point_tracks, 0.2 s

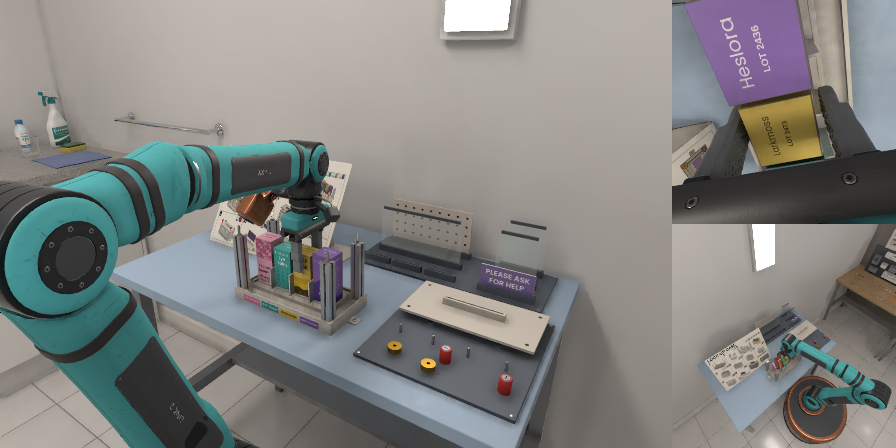R -63 82 1002, 1 93 37, -57 31 -76, 56. Base. Camera 1377, -1 -93 -37
0: (304.8, 209.3, 0.958)
1: (316.9, 254.2, 1.031)
2: (295.6, 267.0, 0.974)
base: (0.000, 0.000, 0.000)

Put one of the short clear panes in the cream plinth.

0: (304.6, 200.6, 0.951)
1: (316.8, 246.3, 1.025)
2: (295.4, 258.8, 0.967)
